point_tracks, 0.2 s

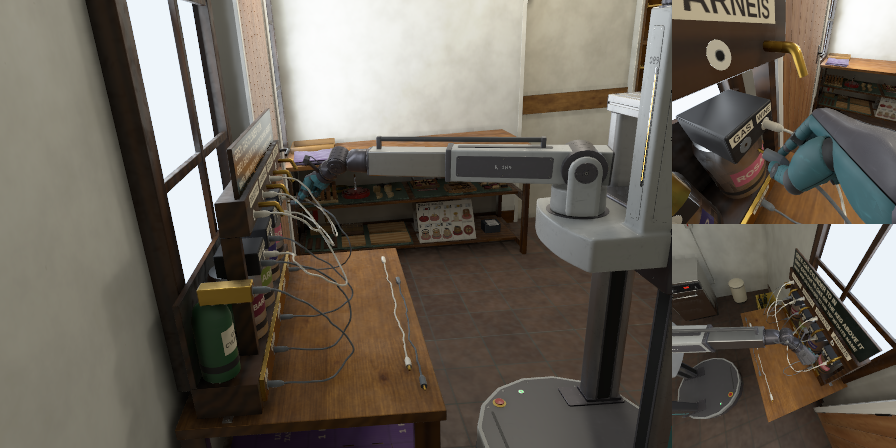R -126 -79 1700, -53 82 21, -14 -33 93, 0, tips 20 37 122, 16 63 122, 7 33 70, -8 29 64, -17 31 56. Base. Camera 798, -8 -94 -34
0: (316.4, 170.2, 1.675)
1: (298.2, 200.6, 1.691)
2: (297.8, 198.9, 1.709)
3: (0.020, 0.037, 0.122)
4: (0.016, 0.063, 0.122)
5: (0.007, 0.033, 0.070)
6: (-0.008, 0.029, 0.064)
7: (-0.017, 0.031, 0.056)
base: (0.000, 0.000, 0.000)

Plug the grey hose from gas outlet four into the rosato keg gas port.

0: (315.2, 170.1, 1.677)
1: (297.2, 200.6, 1.692)
2: (296.7, 198.9, 1.710)
3: (0.020, 0.047, 0.118)
4: (0.016, 0.056, 0.121)
6: (-0.009, 0.029, 0.062)
7: (-0.016, 0.031, 0.057)
